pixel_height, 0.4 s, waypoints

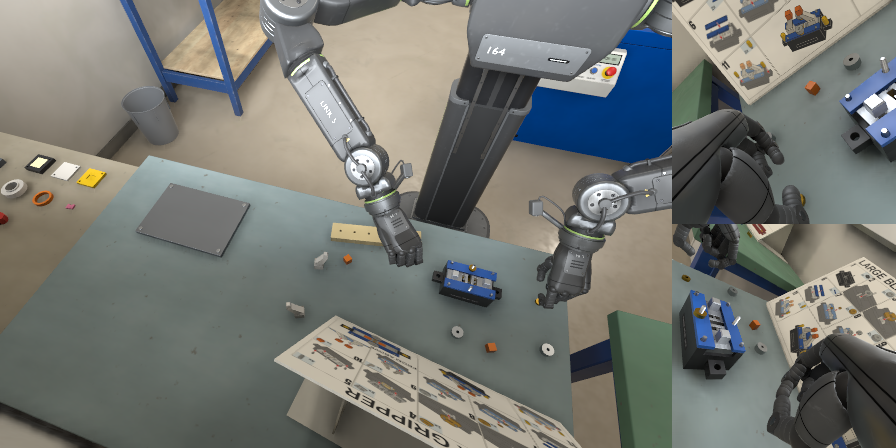R 128 597 305, 13 98 -18, 45 -22 -86, 0, tips 15 34 90, 17 43 91, 6 36 58, -9 35 51, -18 34 47. L 380 623 253, 0 100 5, 23 -5 97, 13, tips 14 -21 90, 14 -57 91, 6 -37 62, -9 -34 55, -18 -33 49. Base. Camera 677, -1 84 54, 100 1 0

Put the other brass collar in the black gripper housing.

R405258080t500501499i500499499m500500500r500500500l500500500 L549299027494512500501t500500500i500500500m500500499r500500500l500500501 B500500500
